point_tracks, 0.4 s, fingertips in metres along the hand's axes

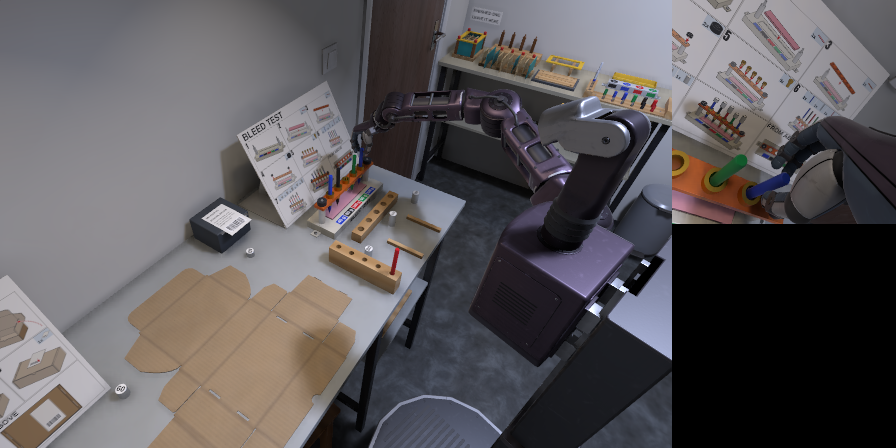R 77 -221 1235, -2 73 68, -66 -52 54, 21, tips 13 23 104, 20 56 105, 5 56 105, -8 33 55, -18 33 50. Base. Camera 843, 3 -73 -69
0: (363.1, 113.7, 1.153)
1: (365.2, 152.9, 1.224)
2: (355.8, 147.2, 1.246)
3 thumb: (0.013, 0.023, 0.104)
4 index: (0.020, 0.056, 0.105)
5 middle: (0.005, 0.056, 0.105)
6 ring: (-0.008, 0.033, 0.055)
7 little: (-0.018, 0.033, 0.050)
base: (0.000, 0.000, 0.000)

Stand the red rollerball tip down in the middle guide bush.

0: (363.8, 107.3, 1.136)
1: (365.9, 147.5, 1.207)
2: (356.3, 141.8, 1.229)
3 thumb: (0.012, 0.022, 0.104)
6 ring: (-0.008, 0.034, 0.056)
